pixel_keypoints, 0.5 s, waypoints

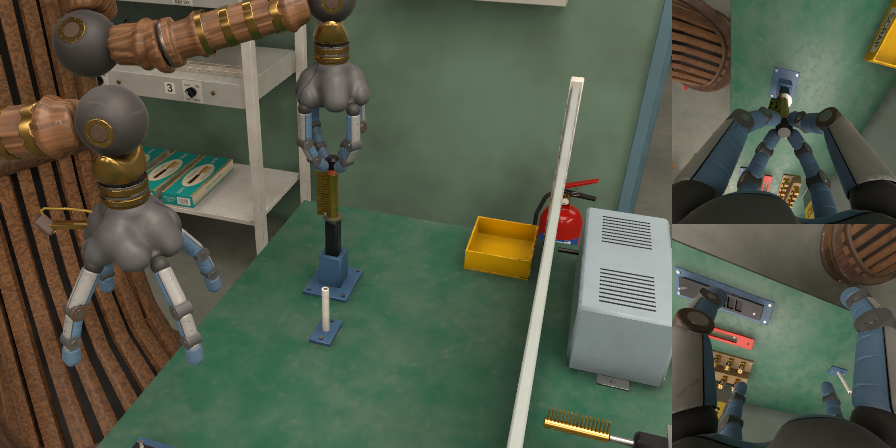R -257 124 936, 1 86 50, 70 -36 61, 195, tips 0 -110 179, 109 0 179, 0 109 179, -109 0 179. L -6 -117 1232, 1 87 50, 79 -31 53, 21, tips 0 20 179, 20 0 180, 0 -20 179, -21 0 179. Camera 1550, -1 -86 -50

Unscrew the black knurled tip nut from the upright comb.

R298522500238690500376585500 L495306499495398499496406500t500481488i472500482m500527482r528501482
